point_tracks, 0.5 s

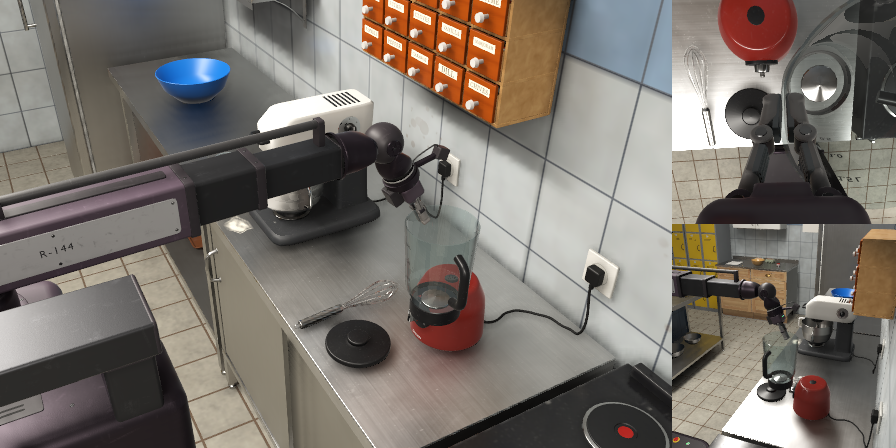R 168 -14 1324, 43 67 61, 47 41 -78, 3. Camera 1074, 0 -84 -54
0: (398.2, 172.0, 1.251)
1: (417.9, 213.4, 1.333)
2: (424.6, 218.0, 1.315)

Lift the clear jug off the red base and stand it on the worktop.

0: (391.2, 180.4, 1.223)
1: (413.7, 223.9, 1.300)
2: (419.2, 228.4, 1.283)
